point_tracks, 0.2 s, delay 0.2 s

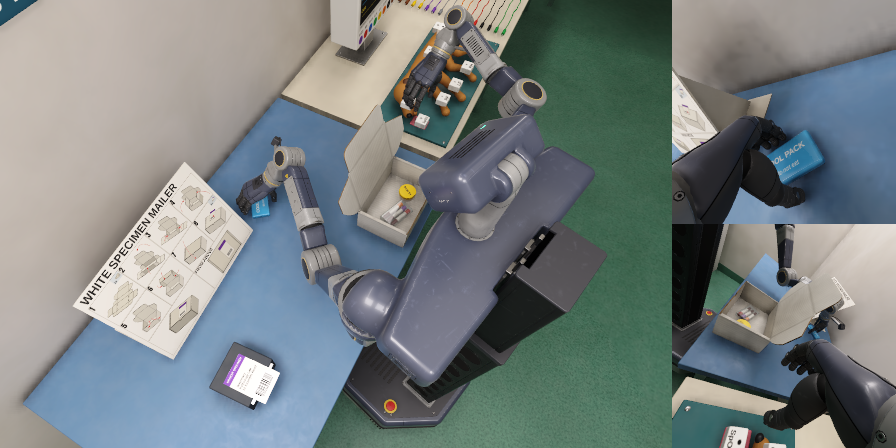R 271 -385 1289, -7 55 83, -66 60 -45, 71, tips 15 4 125, 21 89 125, 4 90 125, -13 89 122, -27 92 108. L -241 -72 1305, 0 48 88, 98 -17 9, 74, tips 15 -2 125, 21 -92 125, 4 -91 125, -12 -92 122, -27 -93 108. Base. Camera 1923, 0 -48 -88
0: (432.0, 66.2, 1.189)
1: (430.0, 92.7, 1.309)
2: (413.6, 106.3, 1.269)
3: (0.015, 0.004, 0.125)
4: (0.021, 0.089, 0.125)
5: (0.004, 0.090, 0.125)
6: (-0.013, 0.089, 0.122)
7: (-0.027, 0.092, 0.108)
10: (251.9, 178.5, 1.200)
11: (273.4, 197.8, 1.309)
12: (243.6, 202.8, 1.301)
13: (0.015, -0.002, 0.125)
14: (0.021, -0.092, 0.125)
15: (0.004, -0.091, 0.125)
16: (-0.012, -0.092, 0.122)
17: (-0.027, -0.093, 0.108)
base: (0.000, 0.000, 0.000)

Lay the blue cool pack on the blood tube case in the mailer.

4: (0.021, 0.090, 0.126)
6: (-0.013, 0.090, 0.122)
7: (-0.027, 0.091, 0.108)
10: (251.9, 178.6, 1.200)
11: (271.2, 198.3, 1.309)
12: (245.9, 202.5, 1.302)
13: (0.015, -0.009, 0.125)
14: (0.021, -0.083, 0.125)
15: (0.004, -0.083, 0.125)
16: (-0.012, -0.083, 0.122)
17: (-0.028, -0.081, 0.109)
